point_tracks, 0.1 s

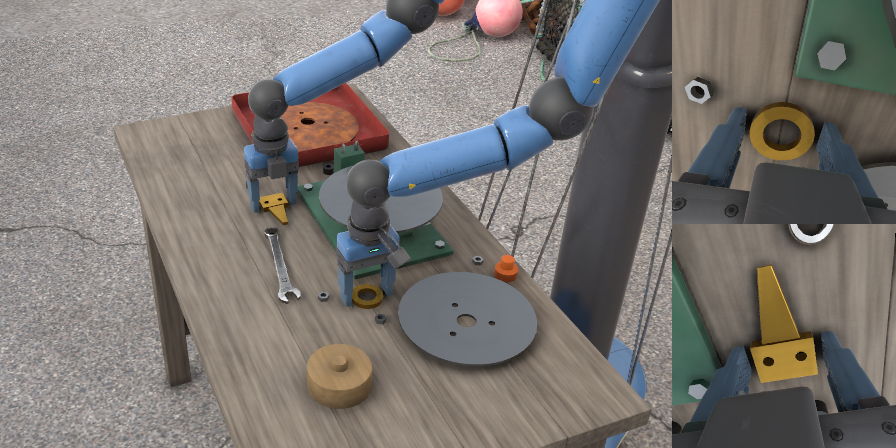R -125 -48 1740, 0 81 58, -93 21 -30, 66. L 54 116 1515, 0 81 59, 93 -22 30, 66. Base. Camera 994, 1 -81 -58
0: (270.0, 146.9, 1.671)
1: (292.7, 194.7, 1.753)
2: (251.7, 203.4, 1.727)
10: (367.5, 234.7, 1.444)
11: (388.5, 284.1, 1.528)
12: (343.0, 296.2, 1.502)
base: (0.000, 0.000, 0.000)

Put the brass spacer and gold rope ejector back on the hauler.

0: (269.9, 147.2, 1.671)
1: (283.1, 196.9, 1.748)
2: (261.2, 201.6, 1.734)
10: (367.5, 234.9, 1.444)
11: (378.0, 287.1, 1.522)
12: (353.6, 293.5, 1.508)
